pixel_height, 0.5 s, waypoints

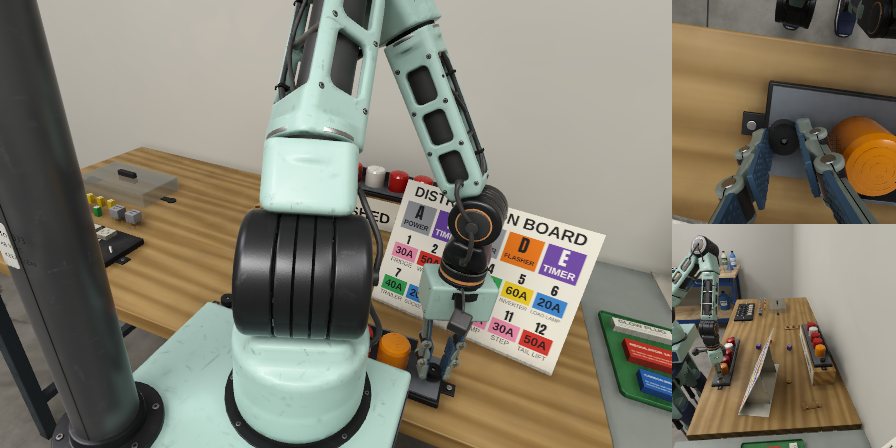R 202 513 457, 0 100 0, -100 0 -2, 25. Base. Camera 558, 4 49 87, 100 -8 0

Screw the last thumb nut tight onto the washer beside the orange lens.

R433363046500557500495
